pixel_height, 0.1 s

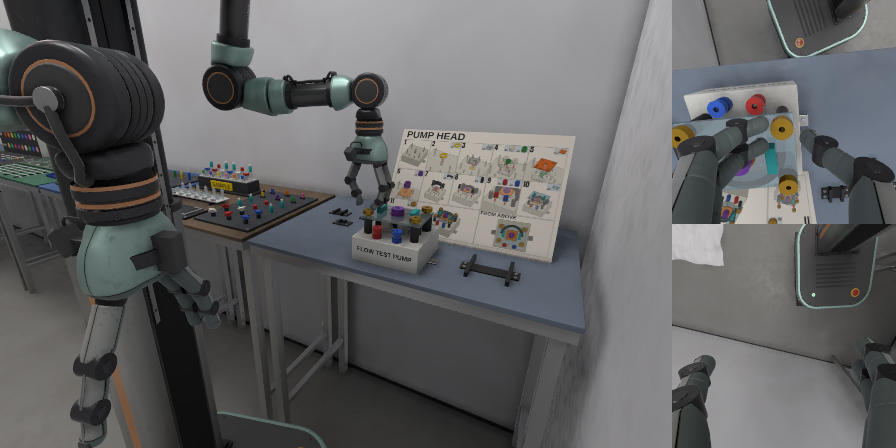R -172 237 270, 0 100 0, 23 0 97, 126, tips 0 -75 146, 12 74 147, -12 74 147. L 69 237 775, 0 100 0, -77 0 64, 29, tips 0 23 145, 12 -22 146, -12 -22 146. Base. Camera 374, -1 35 94, 100 2 0

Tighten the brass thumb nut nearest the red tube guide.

R158358137 L367202131500500500499t500501500i500499500m500500501
